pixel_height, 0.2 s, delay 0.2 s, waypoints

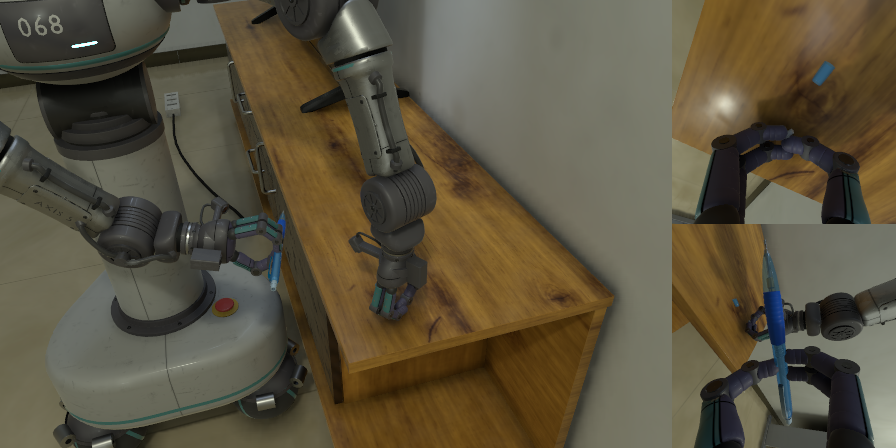R -83 384 501, 98 21 2, 21 -98 -6, 3, tips 0 -9 84, 8 5 85, -8 5 85. L 48 490 495, 0 100 0, 71 0 70, 0, tips 0 4 84, 8 -3 85, -8 3 83. Camera 493, -3 58 82, 100 6 0

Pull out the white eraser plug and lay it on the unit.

R283247109500500500497t500519485i500482482m500482483 L396315000500500500501t500493495i500511493m500503497
